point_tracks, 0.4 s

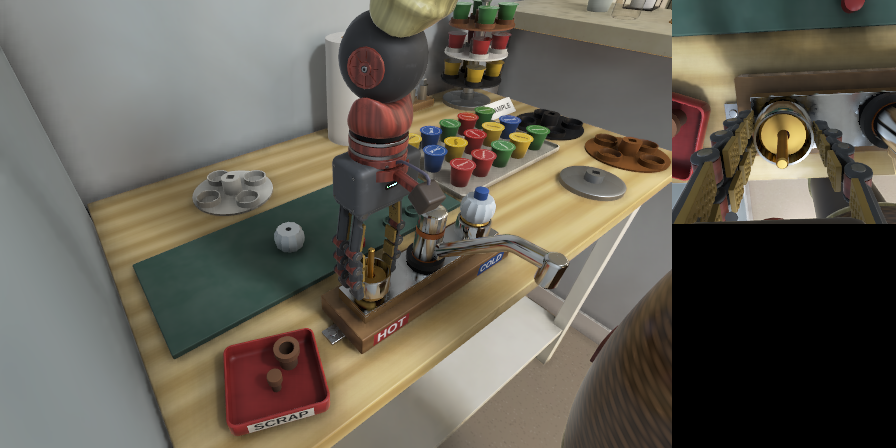R 48 62 526, 2 78 62, 81 -37 45, 55. Camera 471, -2 -78 -62
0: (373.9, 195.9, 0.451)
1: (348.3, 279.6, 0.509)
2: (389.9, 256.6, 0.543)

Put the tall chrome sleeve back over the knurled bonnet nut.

0: (373.3, 202.7, 0.458)
1: (349.3, 283.8, 0.517)
2: (388.0, 262.1, 0.548)
